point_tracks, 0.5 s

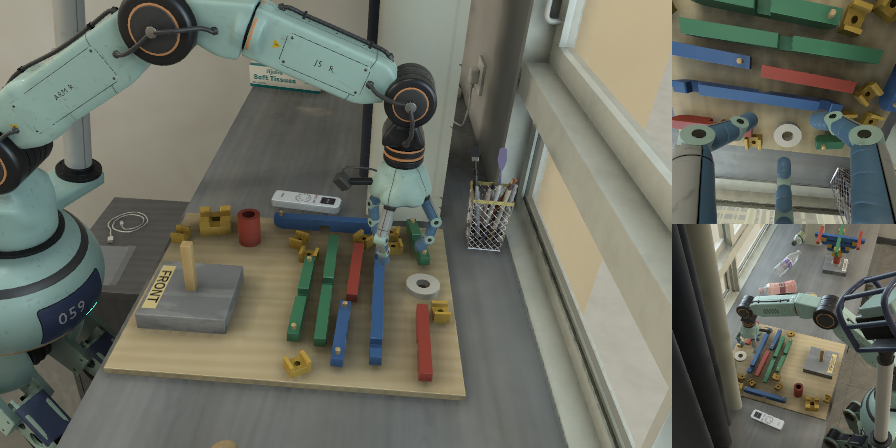R 94 31 978, -4 84 54, 44 -47 76, 67, tips 0 -42 146, 36 21 147, -36 21 147. Base. Camera 1466, 3 -84 -54
0: (400.2, 177.1, 0.913)
1: (382.9, 256.2, 0.945)
2: (402.9, 229.4, 1.011)
3: (0.000, -0.042, 0.146)
4: (0.036, 0.021, 0.147)
5: (-0.036, 0.021, 0.147)
base: (0.000, 0.000, 0.000)

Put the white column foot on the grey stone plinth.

0: (424.9, 199.1, 0.956)
1: (407.8, 274.3, 0.988)
2: (426.1, 246.9, 1.055)
4: (0.037, 0.021, 0.147)
5: (-0.037, 0.021, 0.147)
